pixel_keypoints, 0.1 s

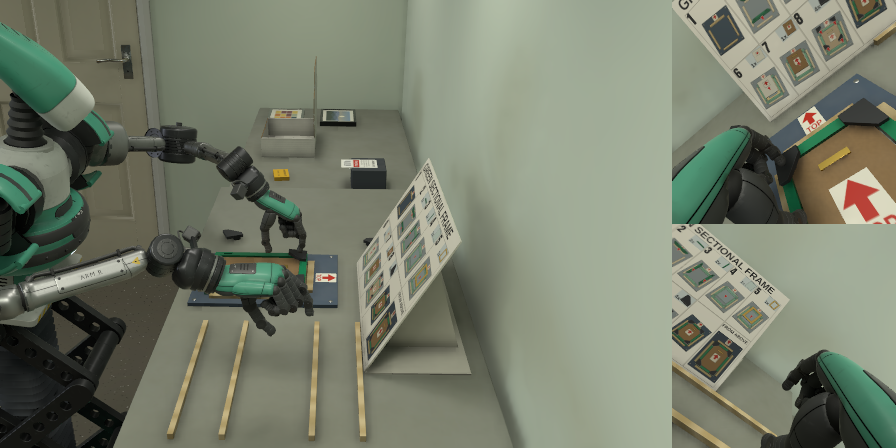R -75 150 1117, 45 80 40, 89 -44 -13, 35, tips 15 12 124, 15 81 125, 7 43 74, -10 40 66, -22 39 59. L -117 53 1600, -1 91 41, -100 0 -1, 36, tips 15 -12 124, 15 -82 125, 6 -44 74, -10 -40 66, -21 -39 60. Base. Camera 760, 2 -91 -41

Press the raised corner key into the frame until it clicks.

R416552500439649500466629501t500500500i500500500m500500500r500500500l500501500 L448468503437539503458540503t499501500i500501500m500500500r500500500l500500500 B500500500
